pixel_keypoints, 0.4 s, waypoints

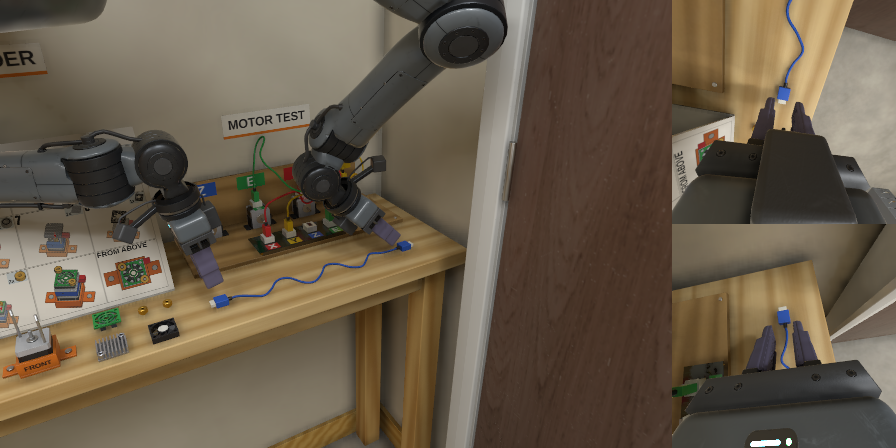R 99 18 945, 64 48 60, 47 38 -80, 27. L -207 81 790, 21 83 52, 50 36 -79, 27. Base. Camera 479, -2 -90 -44

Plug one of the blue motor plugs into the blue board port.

R517491522553514520566528521 L345523524376621522368600521 B500500500
